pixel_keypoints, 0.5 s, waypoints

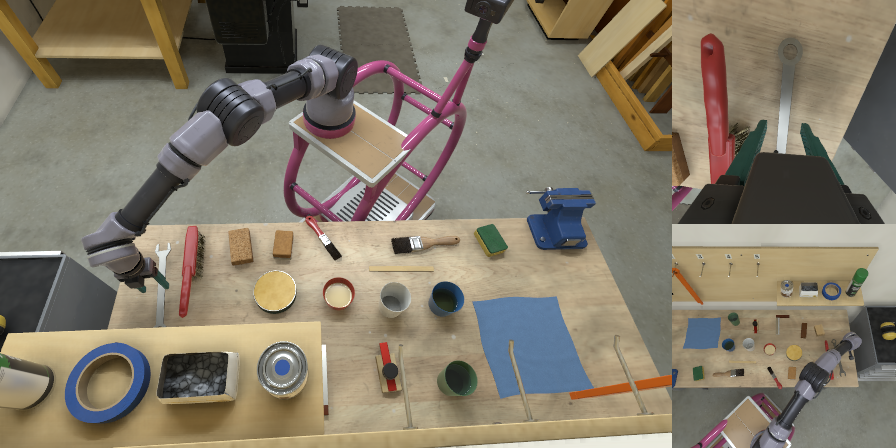R -496 171 981, -5 51 86, -98 14 -14, 49. Camera 1010, 5 -51 -86

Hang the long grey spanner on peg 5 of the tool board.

R302568511333591510307597509
